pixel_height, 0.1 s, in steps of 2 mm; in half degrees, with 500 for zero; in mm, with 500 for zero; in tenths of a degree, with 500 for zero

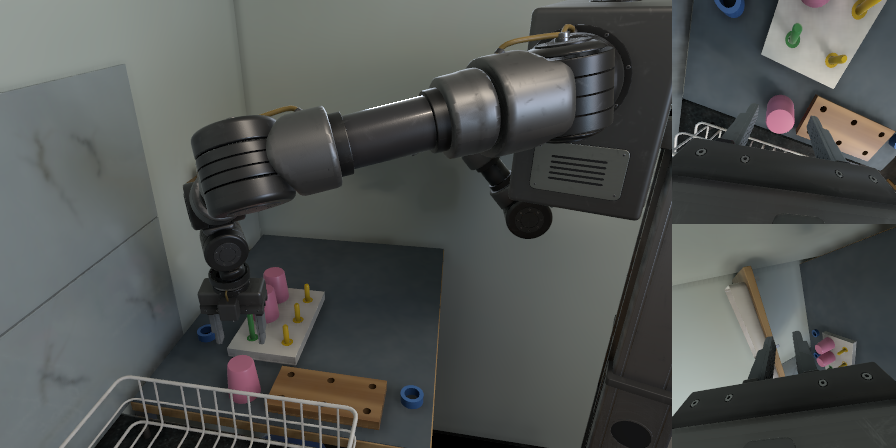R 89 358 1164, -84 50 20, 49 87 -11, 25. L -198 577 720, 0 100 9, 100 1 -4, 69. Base. Camera 1531, -1 44 90, 100 3 0

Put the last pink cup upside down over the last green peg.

R376147586 L238351466498501500500 B500500500
